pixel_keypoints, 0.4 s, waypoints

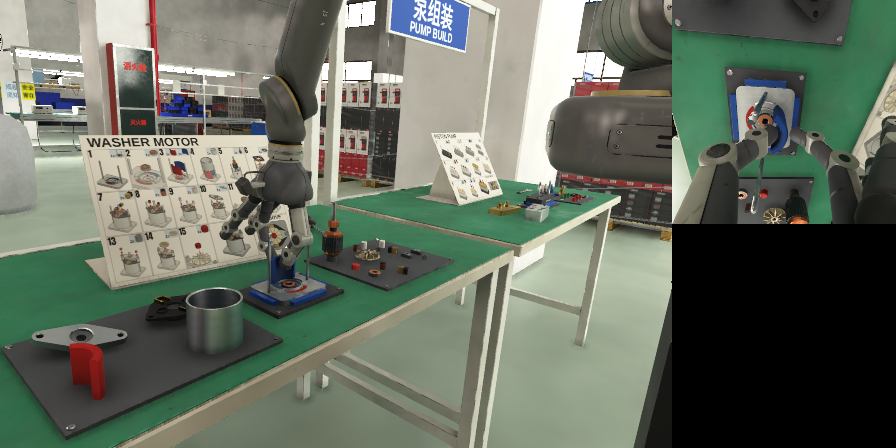R -105 55 839, -9 96 28, -75 -25 61, 15, tips 0 -21 176, 30 123 158, 0 18 178, -30 122 159. Base. Camera 328, 5 -97 -24

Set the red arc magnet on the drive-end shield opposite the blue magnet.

R443406474448508473431500475t500497500i500501499m500504500r500503498 B500500500
